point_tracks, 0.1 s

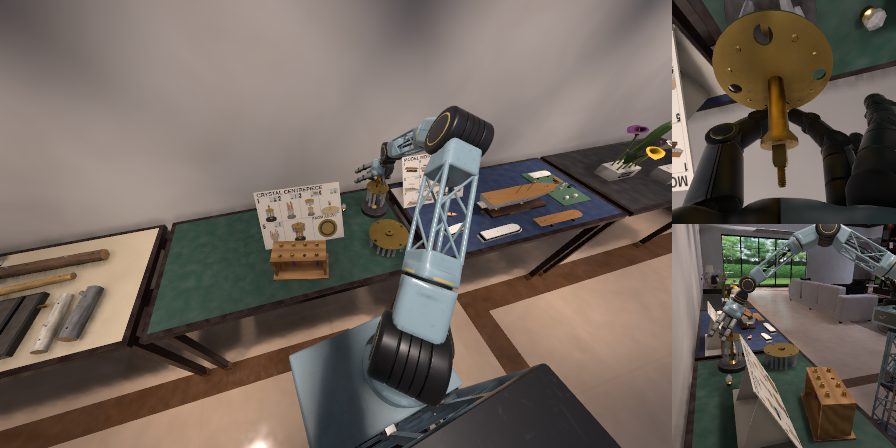R 224 -256 1259, -9 24 97, -99 -8 -7, 9, tips 0 -18 176, 30 109 169, 0 14 178, -30 109 169. Base. Head -22 48. Camera 963, 0 -67 -74
0: (380.9, 167.2, 1.143)
1: (377.4, 177.7, 1.260)
2: (372.3, 177.2, 1.258)
3: (0.000, -0.018, 0.176)
4: (0.030, 0.109, 0.169)
5: (0.000, 0.014, 0.178)
6: (-0.030, 0.109, 0.169)
base: (0.000, 0.000, 0.000)
head: (-0.385, 0.837)

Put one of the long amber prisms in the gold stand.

0: (380.9, 167.2, 1.143)
1: (376.6, 177.6, 1.260)
2: (373.1, 177.3, 1.258)
3: (0.000, -0.015, 0.175)
5: (0.000, 0.010, 0.177)
